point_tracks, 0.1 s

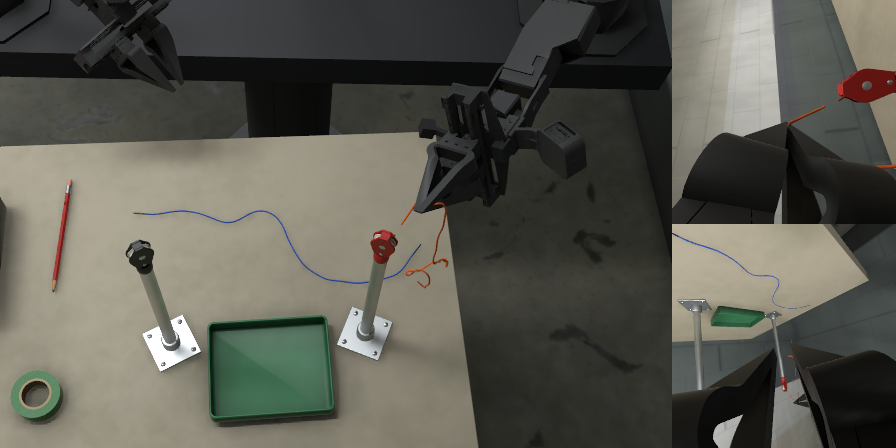R -213 -188 1196, 66 72 20, 61 -67 42, 14. L 92 -19 927, -58 69 -44, 26 67 70, 0. Camera 1178, 4 -45 -89
0: (106.8, 8.6, 1.172)
1: (163.4, 87.2, 1.189)
2: (180.9, 71.5, 1.203)
10: (485.7, 128.1, 0.980)
11: (427.7, 210.6, 0.934)
12: (424.1, 197.1, 0.920)

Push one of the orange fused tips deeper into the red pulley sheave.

0: (106.9, 8.6, 1.172)
1: (163.4, 87.2, 1.189)
2: (180.9, 71.6, 1.203)
10: (479.8, 122.8, 0.975)
11: (421.0, 204.7, 0.928)
12: (415.4, 190.3, 0.915)
